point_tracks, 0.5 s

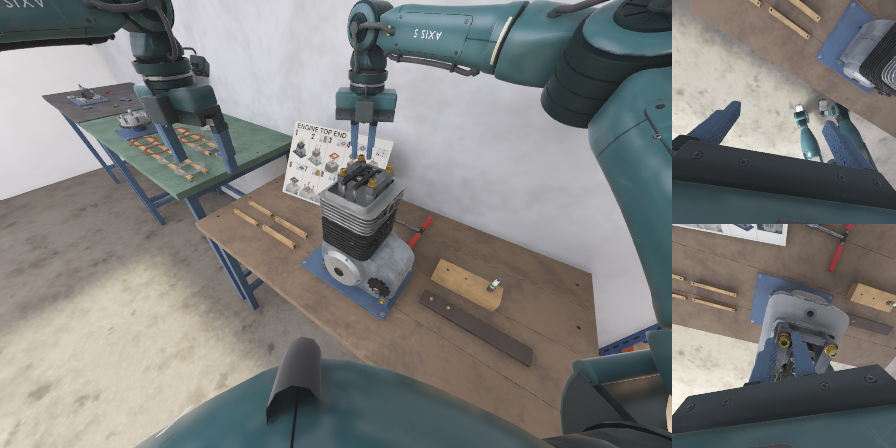R 57 -159 496, 0 74 68, 99 10 -11, 21. L -244 -119 416, 0 73 68, 94 23 -25, 110. Base. Head -7 43. Camera 582, 0 -73 -68
0: (365.7, 89.7, 0.415)
1: (351.6, 150.8, 0.498)
2: (370.2, 152.0, 0.494)
10: (171.1, 84.3, 0.334)
11: (232.4, 164.8, 0.399)
12: (176.8, 153.4, 0.432)
base: (0.000, 0.000, 0.000)
head: (-0.127, 0.749)

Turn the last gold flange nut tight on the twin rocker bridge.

0: (366.0, 89.8, 0.415)
1: (356.7, 155.0, 0.484)
2: (364.8, 147.9, 0.509)
10: (171.2, 84.3, 0.334)
11: (232.4, 164.8, 0.399)
12: (176.9, 153.4, 0.432)
head: (-0.124, 0.749)
